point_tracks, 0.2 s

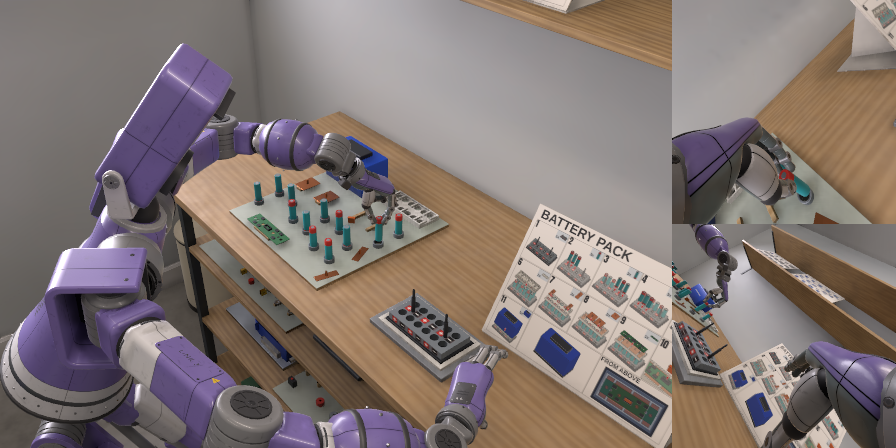R 255 281 1248, 54 24 80, 13 -97 20, 96, tips 15 -12 123, 21 106 124, 4 106 125, -13 107 122. L 105 -14 1773, 4 82 57, -96 20 -21, 9, tips 15 -34 124, 25 -57 125, 6 -59 126, -10 -40 60. Base. Camera 1105, -3 -82 -57
0: (455.4, 383.0, 1.151)
1: (481.2, 422.2, 1.236)
2: (487.2, 353.3, 1.259)
3: (0.015, -0.012, 0.123)
4: (0.021, 0.106, 0.124)
5: (0.004, 0.106, 0.125)
6: (-0.013, 0.107, 0.122)
10: (377.8, 174.7, 1.704)
11: (372.5, 218.3, 1.770)
12: (383.9, 215.9, 1.776)
13: (0.015, -0.034, 0.124)
14: (0.025, -0.057, 0.125)
15: (0.006, -0.059, 0.126)
16: (-0.010, -0.040, 0.060)
base: (0.000, 0.000, 0.000)

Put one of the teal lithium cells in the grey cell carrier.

0: (455.3, 383.2, 1.151)
1: (481.1, 422.3, 1.236)
2: (487.2, 353.4, 1.259)
10: (383.4, 174.5, 1.660)
11: (379.1, 218.6, 1.727)
12: (387.1, 217.1, 1.731)
13: (0.017, -0.047, 0.120)
14: (0.023, -0.050, 0.123)
15: (0.006, -0.053, 0.123)
16: (-0.010, -0.041, 0.058)
